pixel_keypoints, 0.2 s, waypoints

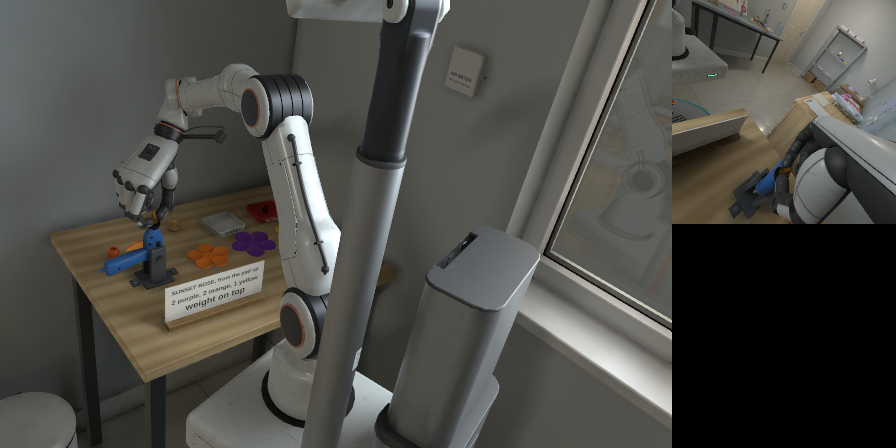R -413 -1 1273, -14 86 50, -43 40 -81, 2, tips 25 49 154, 26 82 156, 9 62 103, -14 57 92, -30 56 83. Base. Camera 859, 16 -85 -50

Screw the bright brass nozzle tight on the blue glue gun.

R317427500320497498315500504t501514494i503486492m501500495r500500496l501500496 B500500500
